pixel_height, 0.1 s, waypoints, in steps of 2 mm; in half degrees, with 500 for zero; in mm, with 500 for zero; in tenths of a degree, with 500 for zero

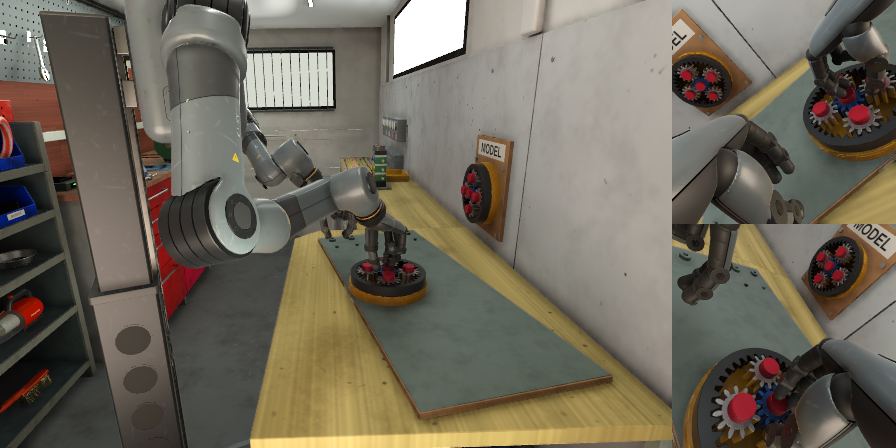R 101 345 829, 2 100 2, 72 -3 69, 24, tips 17 25 124, 25 66 123, 6 65 123, -13 40 66. L -2 316 957, 0 100 0, -99 0 -15, 28, tips 17 -25 124, 25 -69 125, 6 -69 125, -13 -41 66. Base. Camera 1278, 0 29 96, 100 2 0

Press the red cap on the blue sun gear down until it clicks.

R381270456497500503505t500500500i500504502m500505502r500500500 L337232481500499501501t500500500i500500500m500500500r500500500 B500500501
